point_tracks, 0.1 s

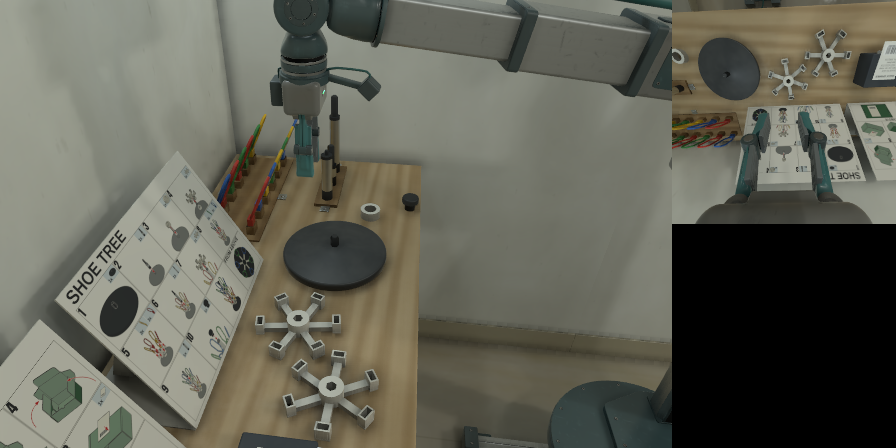R -43 -98 803, 1 81 58, -14 58 -81, 36. Base. Camera 749, -1 -81 -59
0: (303.9, 82.8, 0.733)
1: (310.3, 150.3, 0.825)
2: (303.6, 167.8, 0.780)
base: (0.000, 0.000, 0.000)

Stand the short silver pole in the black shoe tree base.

0: (309.0, 82.5, 0.813)
1: (314.3, 143.8, 0.906)
2: (308.4, 159.6, 0.860)
